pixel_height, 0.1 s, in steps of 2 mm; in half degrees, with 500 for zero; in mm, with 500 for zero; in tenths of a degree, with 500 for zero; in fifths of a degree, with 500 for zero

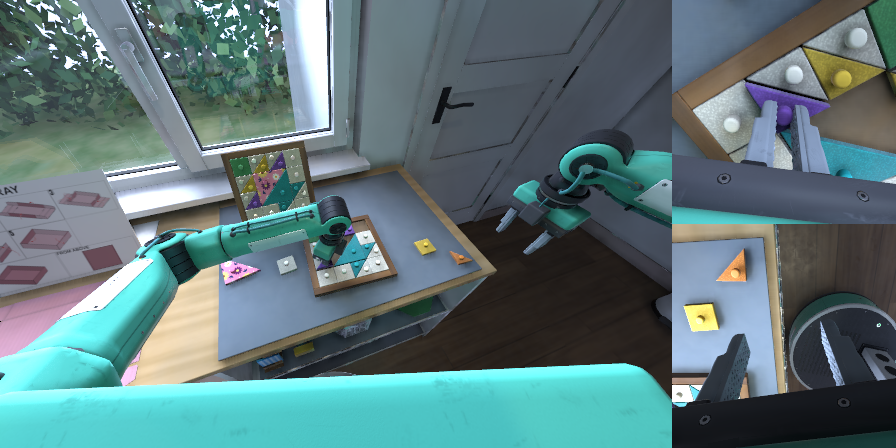R 414 409 316, 0 100 -1, 43 -1 -90, 60. L -28 590 372, -11 99 5, 42 0 91, 13. Base. Head -2 49. Camera 1402, 0 75 66, 100 0 0

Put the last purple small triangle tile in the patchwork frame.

R515236497500500500500 L326259402500500500495 B500500500 E500500
